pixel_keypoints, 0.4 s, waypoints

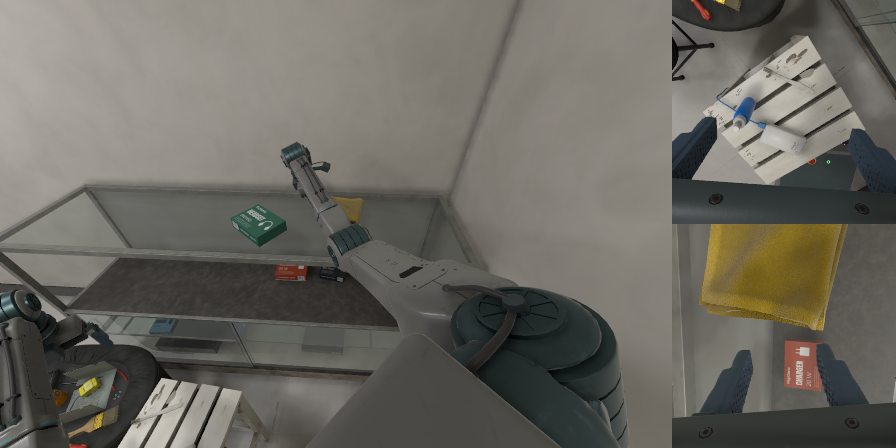R -83 -97 926, 23 56 79, 7 80 -59, 53. L -625 332 586, 0 78 62, 75 -41 52, 110. Camera 1617, 0 -78 -62

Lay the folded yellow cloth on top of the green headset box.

R481419495482444502491468491 L206666500276676500206733500
